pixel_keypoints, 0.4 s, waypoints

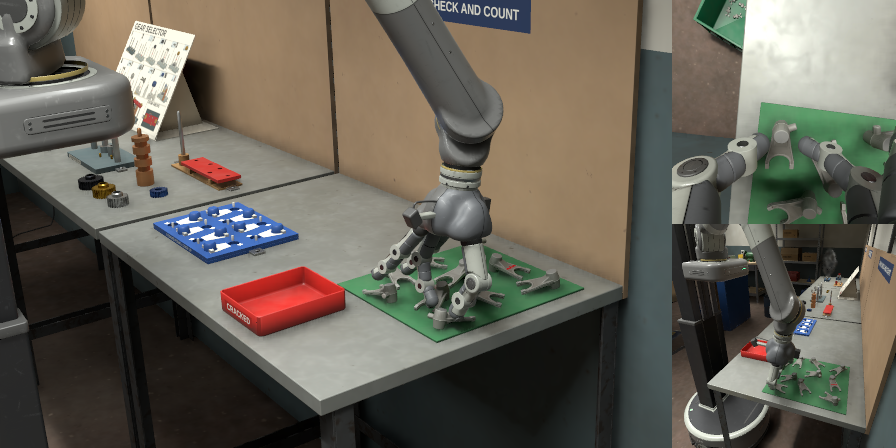R 162 112 1440, -9 96 28, -61 -27 75, 31, tips 0 -28 175, 30 119 162, 0 26 178, -30 119 162. Base. Camera 652, -5 -94 -34

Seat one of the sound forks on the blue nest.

R617515505618636507597621503t500502500i500506494m500493500r500506494 B500500500
